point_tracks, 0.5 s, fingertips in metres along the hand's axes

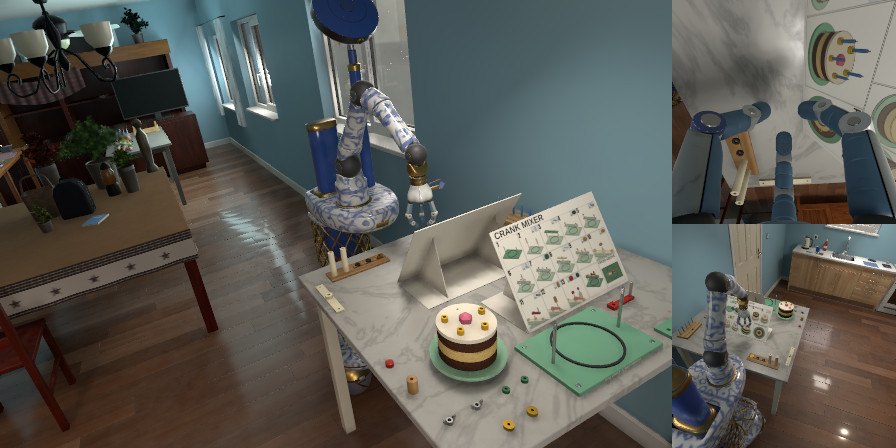R 311 -8 1586, 17 90 41, -16 43 -89, 32, tips 0 -24 147, 21 12 147, -20 12 147. Base. Camera 876, -16 -90 -41
0: (418.4, 189.8, 1.537)
1: (421.3, 217.7, 1.609)
2: (421.5, 223.9, 1.563)
3 thumb: (0.000, -0.024, 0.147)
4 index: (0.021, 0.012, 0.147)
5 middle: (-0.020, 0.012, 0.147)
base: (0.000, 0.000, 0.000)

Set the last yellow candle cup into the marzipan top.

0: (418.2, 189.8, 1.537)
1: (421.1, 217.7, 1.609)
2: (421.3, 223.9, 1.563)
5 middle: (-0.021, 0.012, 0.147)
base: (0.007, 0.023, -0.008)
